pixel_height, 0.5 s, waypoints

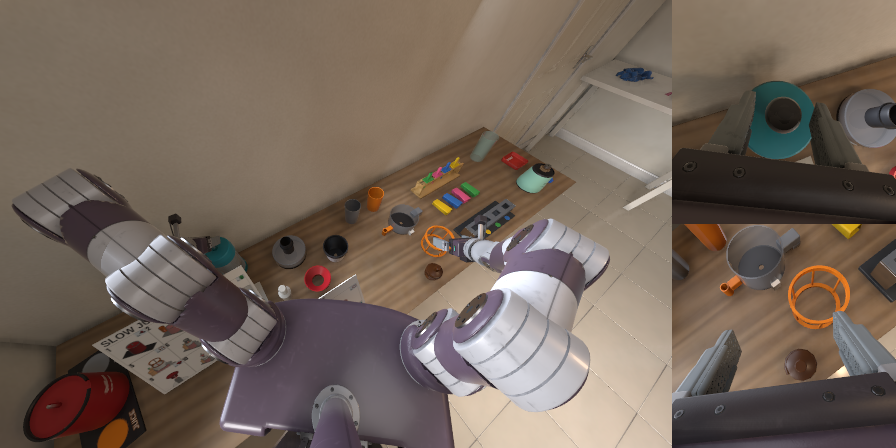R 407 699 382, -5 77 64, 100 0 8, 94. L -448 688 375, -6 79 61, 100 0 10, 56. Base. Camera 953, 0 84 54, 100 0 0

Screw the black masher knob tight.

R450240254 L207239271456549505500 B500500500
